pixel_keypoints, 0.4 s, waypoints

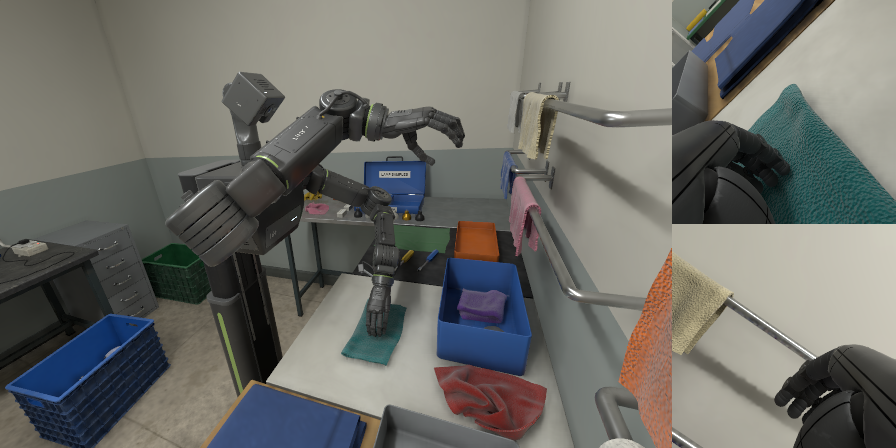R 194 -134 558, 70 69 21, 67 -52 -54, 44, tips 13 11 104, 18 68 105, 3 67 105, -10 68 102, -23 70 92. L 116 296 914, 8 93 36, 37 -36 85, 60, tips 13 -2 104, 18 -76 105, 4 -75 106, -10 -76 102, -23 -76 91. Base. Camera 1447, -9 -92 -38

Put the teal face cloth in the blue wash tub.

R562312500590406503622370497t500500500i500500500m500499500r500500500l500500500 L536598502541638497534661506t500497500i500503500m500502500r500502500l499502500 B500500500
